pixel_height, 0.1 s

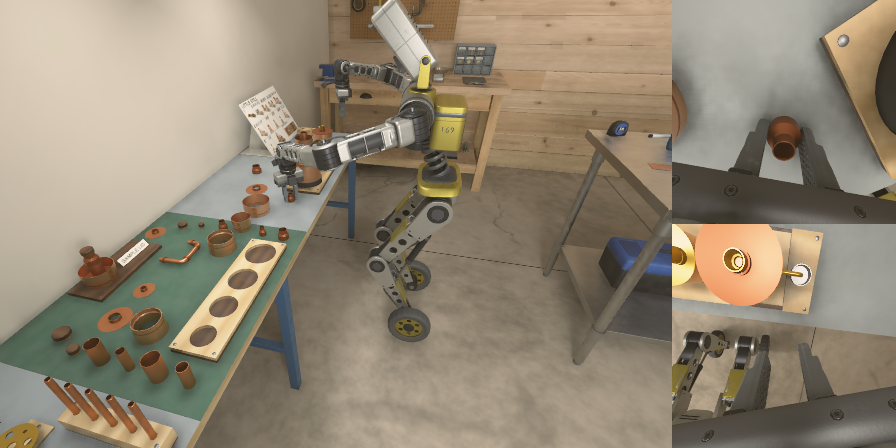R 21 489 1646, 0 100 0, -10 0 100, 31. L -201 706 1219, 0 100 0, 87 0 50, 32. Base. Camera 720, -1 57 82, 100 2 0

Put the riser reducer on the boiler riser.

R341113232 L289194030500500500485 B500500500
